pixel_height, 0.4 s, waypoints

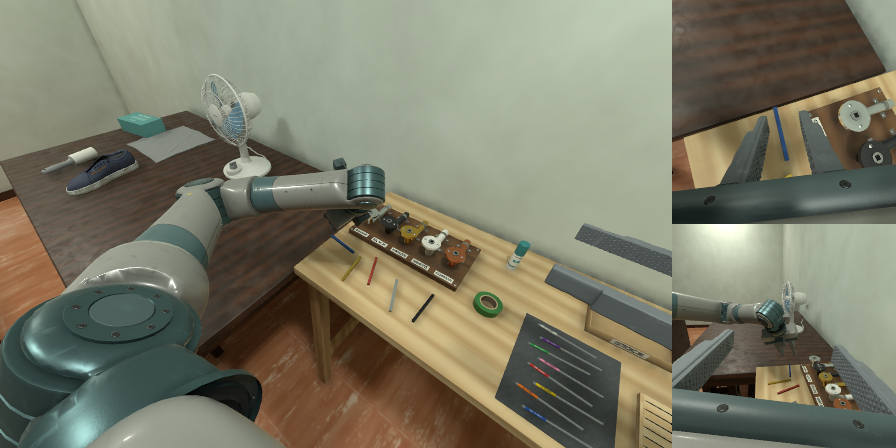R 300 256 241, -66 7 75, 75 13 65, 128. L 14 501 596, -16 81 57, 79 -23 56, 40. Camera 602, 0 65 76, 100 0 0

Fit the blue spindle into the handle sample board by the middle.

R576253346500500500500 L340229069481488519500
